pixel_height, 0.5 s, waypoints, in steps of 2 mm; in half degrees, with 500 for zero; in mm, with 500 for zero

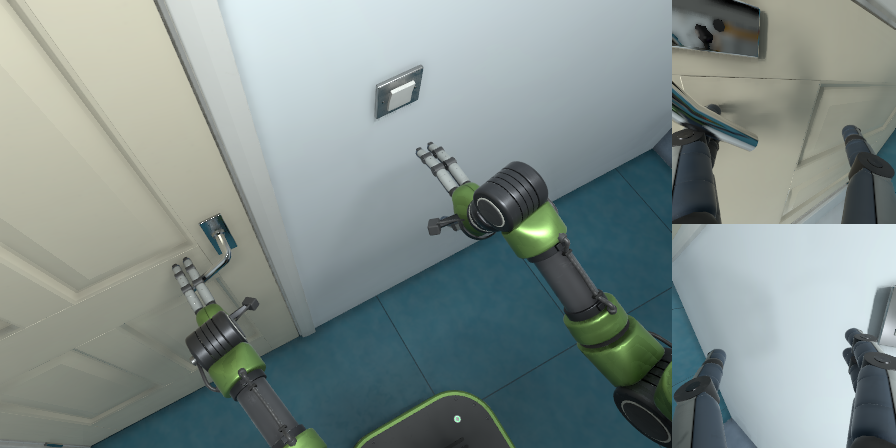R 153 849 452, -37 61 70, -29 -79 54, 126, tips 0 -75 146, 12 74 147, -12 74 147. L -298 1003 308, -47 50 72, 28 86 -42, 126, tips 0 75 145, 12 -75 146, -12 -74 147. Camera 1920, -3 91 41, 100 3 0

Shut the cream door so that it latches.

R426156571519500510500i500500500m500500500 L196284471499500500500i500505502
